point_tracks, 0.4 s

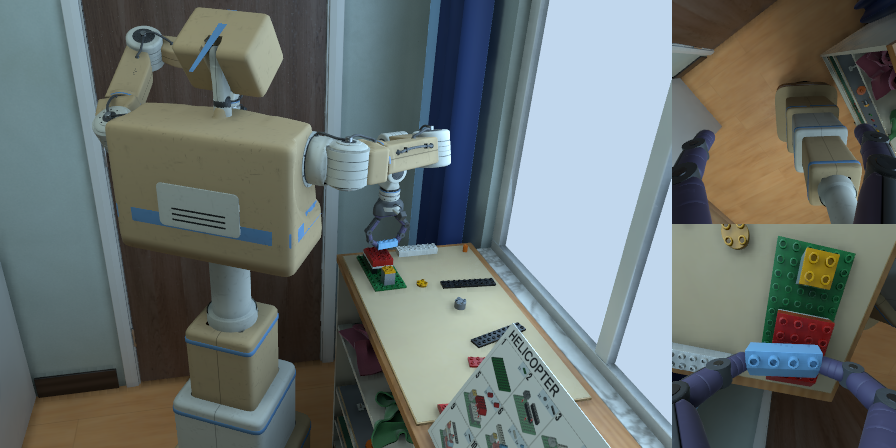R 148 55 1821, -2 89 46, -92 16 -36, 56, tips 0 -37 139, 0 36 137. L -303 -189 1795, -3 89 46, 95 16 -25, 126, tips 0 75 146, 0 -74 147. Base. Camera 1857, 3 -88 -46
0: (387.5, 205.1, 1.765)
1: (396.4, 239.4, 1.834)
2: (373.4, 243.9, 1.807)
3: (0.000, -0.037, 0.139)
4: (0.000, 0.036, 0.137)
10: (229.1, 118.5, 1.739)
11: (254.2, 161.6, 1.776)
12: (208.6, 154.7, 1.814)
13: (0.000, 0.075, 0.146)
14: (0.000, -0.074, 0.147)
base: (0.000, 0.000, 0.000)

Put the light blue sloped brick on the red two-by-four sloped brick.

0: (378.2, 205.5, 1.785)
1: (385.6, 240.4, 1.849)
2: (366.1, 242.6, 1.834)
3: (0.000, -0.010, 0.128)
4: (0.000, 0.000, 0.121)
10: (228.9, 118.5, 1.740)
11: (254.1, 161.7, 1.777)
12: (208.5, 154.8, 1.814)
